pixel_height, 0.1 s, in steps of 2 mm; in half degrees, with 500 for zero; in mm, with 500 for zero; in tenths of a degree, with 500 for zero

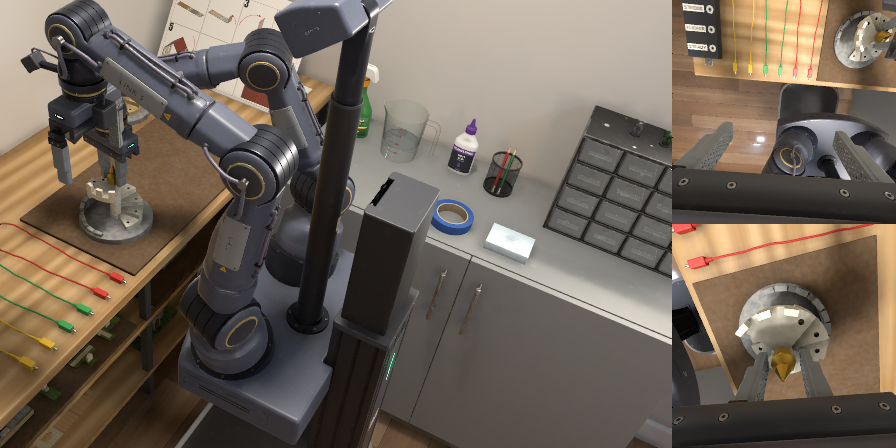R -325 989 1197, 0 100 0, -83 0 56, 34. L -287 737 932, 0 100 0, 43 0 90, 110. Base. Camera 1983, 10 66 75, 99 -14 0

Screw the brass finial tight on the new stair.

R113175497500455500500 L090156623500500500500
